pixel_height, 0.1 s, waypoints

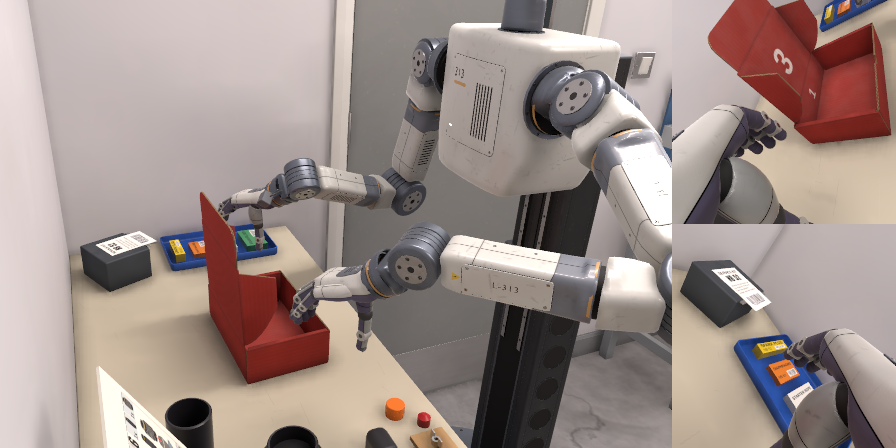R -201 590 1242, -26 96 11, -85 -28 45, 96, tips 15 -13 122, 21 104 125, 4 105 125, -12 106 122, -28 104 102. L 19 527 785, -15 98 10, 82 17 -55, 86, tips 15 4 125, 21 -97 125, 4 -97 125, -12 -98 122, -28 -98 106. Base. Camera 710, 2 41 91, 100 -4 0

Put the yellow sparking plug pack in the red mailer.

R195224110495545498500t500501501i500501501m500501501r500500500l500500500 L333325182501500501500t500500500i500500500m500500500r500500500l499499500
